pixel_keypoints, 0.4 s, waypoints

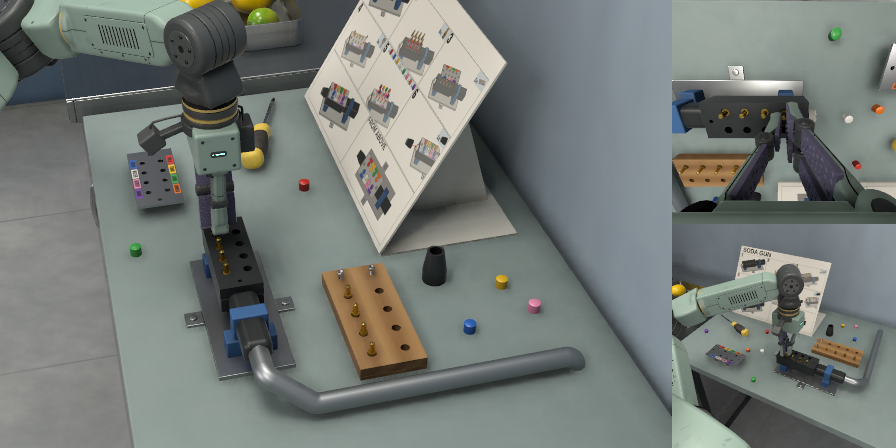R -144 -7 1375, 0 80 60, -25 -58 77, 4. Camera 905, 0 -80 -60

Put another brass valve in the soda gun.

R376370502384500503382486501
